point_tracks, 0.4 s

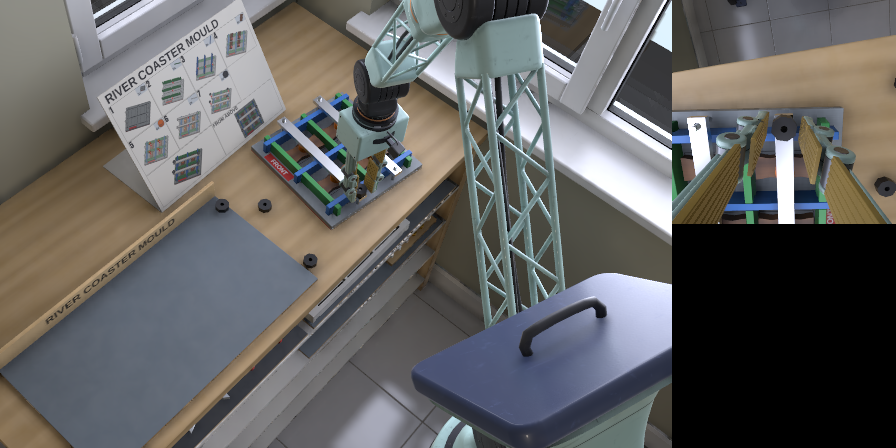R 55 -84 1759, -9 55 83, -84 40 -36, 41. Camera 2289, 9 -55 -83
0: (366.3, 151.1, 1.660)
1: (371.0, 179.8, 1.770)
2: (348.3, 190.3, 1.748)

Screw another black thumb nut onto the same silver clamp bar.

0: (363.6, 143.8, 1.638)
1: (367.4, 171.9, 1.751)
2: (346.7, 185.3, 1.725)
